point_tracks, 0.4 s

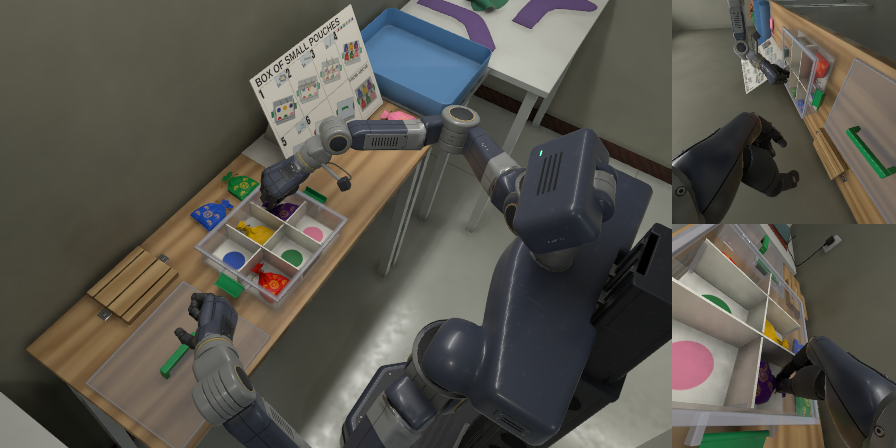R -150 -49 1339, -34 46 82, -77 37 -52, 0, tips 11 41 126, 16 54 126, 6 44 70, -10 41 62, -22 40 56. L -254 169 970, -77 0 64, -47 68 -56, 24, tips 15 -20 124, 15 -74 126, 6 -43 74, -10 -40 66, -21 -39 60. Base. Camera 1086, 9 -60 -79
0: (286.2, 176.9, 1.241)
1: (276.4, 201.5, 1.345)
2: (269.6, 204.4, 1.334)
3: (0.011, 0.041, 0.126)
4: (0.016, 0.054, 0.126)
5: (0.006, 0.044, 0.070)
6: (-0.010, 0.041, 0.062)
7: (-0.022, 0.040, 0.056)
10: (234.9, 327.1, 0.893)
11: (182.7, 328.9, 0.957)
12: (198.1, 309.3, 0.982)
13: (0.015, -0.020, 0.124)
14: (0.015, -0.074, 0.126)
15: (0.006, -0.043, 0.074)
16: (-0.010, -0.040, 0.066)
17: (-0.021, -0.039, 0.060)
base: (0.000, 0.000, 0.000)

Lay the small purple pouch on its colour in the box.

0: (286.1, 177.1, 1.241)
1: (278.3, 200.9, 1.348)
2: (267.5, 205.5, 1.331)
3: (0.015, 0.028, 0.124)
4: (0.015, 0.066, 0.125)
5: (0.006, 0.044, 0.074)
6: (-0.010, 0.040, 0.066)
7: (-0.021, 0.039, 0.059)
10: (234.8, 327.2, 0.893)
11: (182.6, 329.1, 0.957)
12: (198.0, 309.5, 0.982)
13: (0.015, -0.019, 0.124)
17: (-0.021, -0.039, 0.059)
